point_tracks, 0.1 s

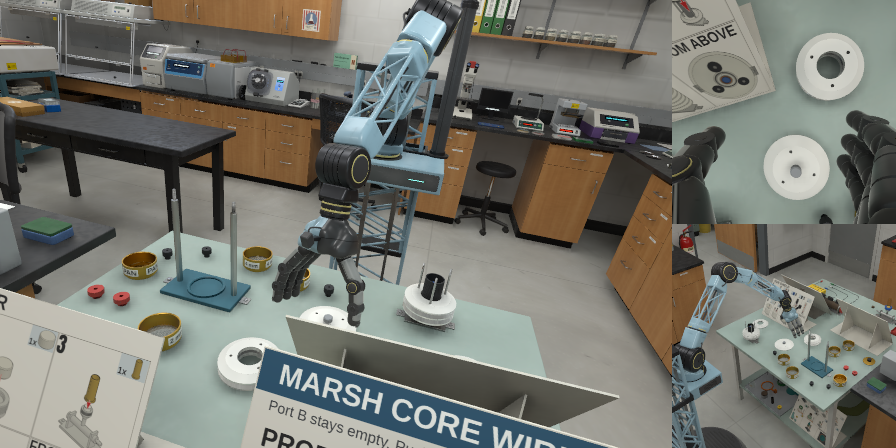R -34 158 818, -18 98 14, -85 -22 48, 141, tips 0 -83 176, 30 81 178, 0 81 178, -30 81 178. Base. Camera 619, 11 -90 -43
0: (328.3, 243.5, 0.802)
1: (352.4, 313.8, 0.780)
2: (286.8, 289.0, 0.857)
3: (0.000, -0.083, 0.176)
4: (0.030, 0.081, 0.178)
5: (0.000, 0.081, 0.178)
6: (-0.030, 0.081, 0.178)
base: (0.000, 0.000, 0.000)

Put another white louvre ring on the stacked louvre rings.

0: (303.5, 250.2, 0.768)
1: (328.8, 322.6, 0.759)
2: (264.2, 293.3, 0.835)
